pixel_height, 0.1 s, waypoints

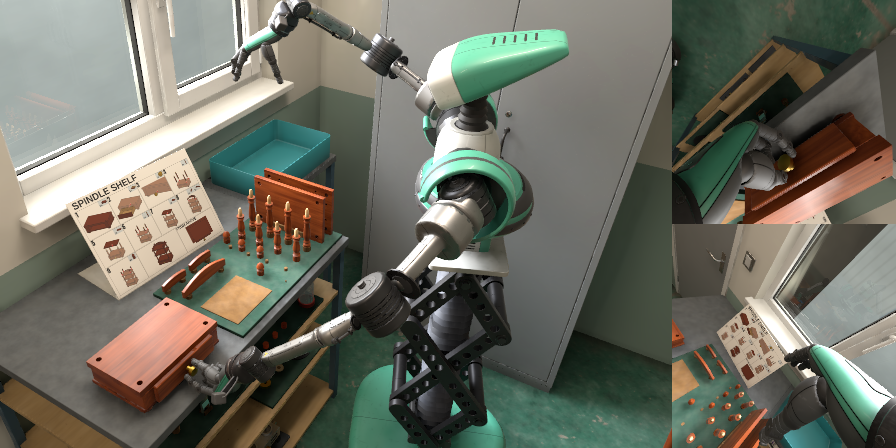R -188 541 1450, 0 100 0, -99 0 14, 96, tips 15 -12 123, 21 106 124, 4 106 125, -13 107 122, -28 104 102. L -306 1063 914, -86 7 51, -6 -100 3, 1, tips 1 -36 124, 29 -59 125, 7 -44 70, -10 -41 63, -22 -41 56. Base. Camera 1112, 2 57 82, 100 -3 0

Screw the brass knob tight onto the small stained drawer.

R257077570501500500500 L191369049500500499505t503504500i497496500m500500499r500500500l500500500 B500500500
